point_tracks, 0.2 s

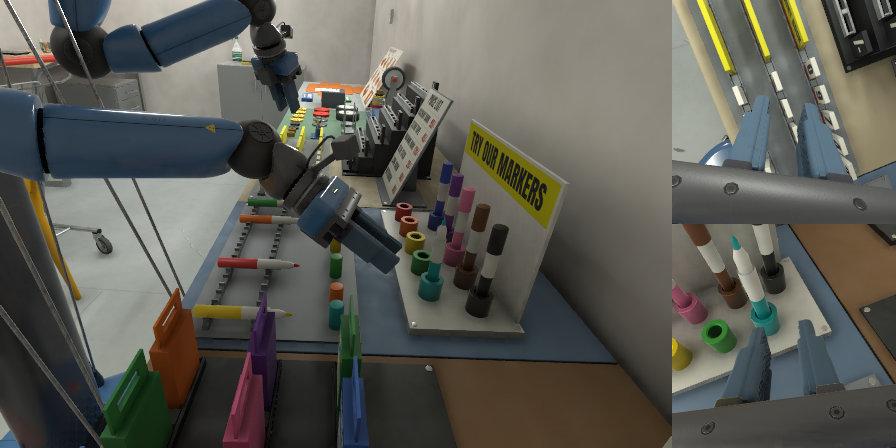R 69 40 504, 79 61 8, -24 42 -87, 27. L -114 -283 895, 17 63 76, 86 27 -42, 27. Base. Camera 346, 5 -88 -47
0: (316.1, 197.8, 0.495)
1: (388.8, 244.9, 0.525)
2: (384.6, 262.1, 0.484)
10: (271.9, 55.4, 0.804)
11: (295.2, 105.5, 0.885)
12: (279.2, 102.7, 0.905)
base: (0.000, 0.000, 0.000)

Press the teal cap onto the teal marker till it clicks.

0: (301.2, 198.0, 0.462)
1: (369.7, 254.1, 0.506)
2: (365.9, 273.1, 0.464)
10: (272.3, 55.4, 0.804)
11: (295.5, 105.5, 0.885)
12: (279.6, 102.7, 0.905)
